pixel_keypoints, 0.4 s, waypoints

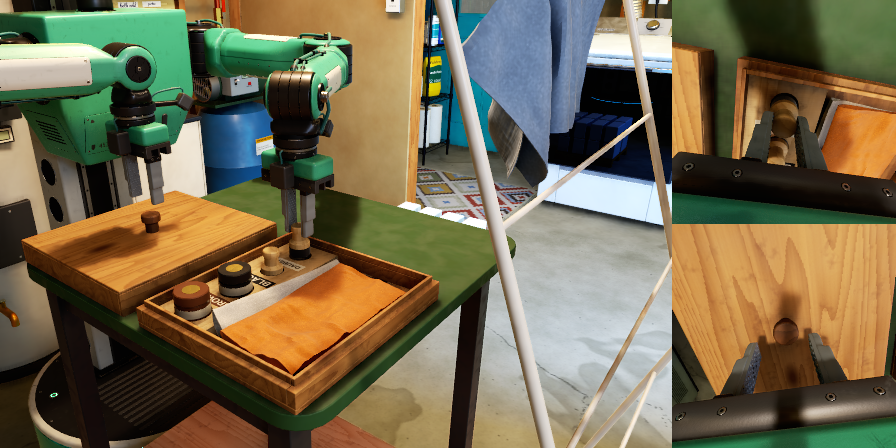R -323 -53 970, 2 92 39, 78 23 -58, 52. L -60 4 920, 1 92 39, 79 24 -57, 24. Base. Camera 435, -1 -92 -39

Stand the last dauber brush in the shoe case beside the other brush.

R300348500 L460404504468512512458507497 B500500500
